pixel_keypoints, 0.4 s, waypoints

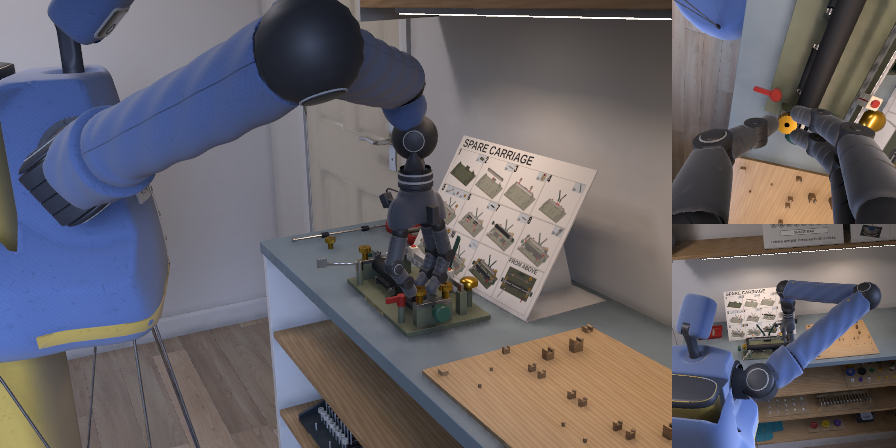R 144 106 1315, 5 95 31, 81 -22 54, 13, tips 0 -18 176, 15 17 177, -15 19 177. Base. Camera 597, -5 -95 -30

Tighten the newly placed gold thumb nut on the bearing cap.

R579491501569589506591586495t500495500i500505500m500505500 B500500500
